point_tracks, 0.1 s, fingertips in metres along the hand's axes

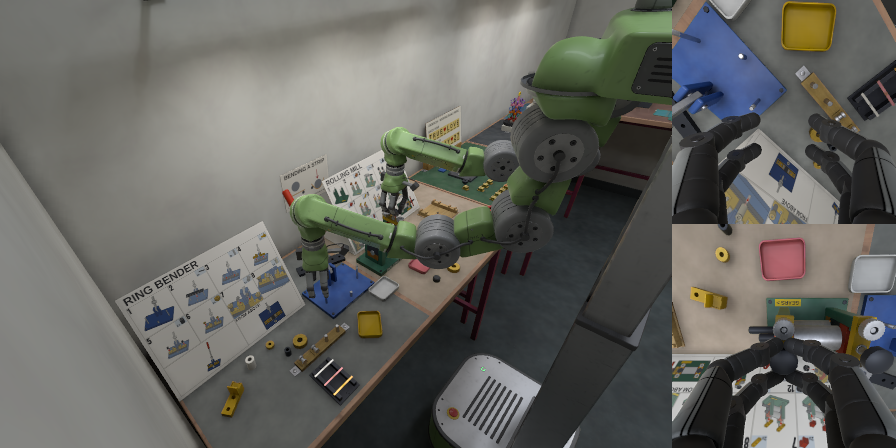R 202 -47 1184, 7 81 58, -68 46 -57, 0, tips 19 -8 145, 18 8 145, -18 8 145, -18 -7 145. L -47 173 962, 7 81 58, 1 58 -81, 49, tips 19 33 147, 18 -32 146, -18 -32 146, -18 32 146. Base. Camera 841, -7 -81 -58
0: (393.7, 179.0, 1.115)
1: (394.3, 208.2, 1.190)
2: (391.0, 210.7, 1.179)
3 thumb: (0.019, -0.008, 0.145)
4 index: (0.018, 0.008, 0.145)
5 middle: (-0.018, 0.008, 0.145)
6 ring: (-0.018, -0.007, 0.145)
10: (313.9, 251.9, 0.892)
11: (318.2, 293.1, 0.934)
12: (318.9, 275.4, 0.990)
13 thumb: (0.019, 0.033, 0.147)
14 index: (0.018, -0.032, 0.146)
15 middle: (-0.018, -0.032, 0.146)
16 ring: (-0.018, 0.032, 0.146)
base: (0.000, 0.000, 0.000)

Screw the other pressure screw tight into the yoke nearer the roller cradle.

0: (394.2, 178.9, 1.115)
1: (395.5, 208.8, 1.187)
2: (390.4, 210.1, 1.182)
3 thumb: (0.018, -0.002, 0.143)
4 index: (0.018, -0.002, 0.141)
5 middle: (-0.018, -0.001, 0.141)
6 ring: (-0.018, 0.002, 0.141)
10: (313.9, 251.9, 0.892)
11: (318.2, 293.2, 0.933)
12: (318.9, 275.4, 0.990)
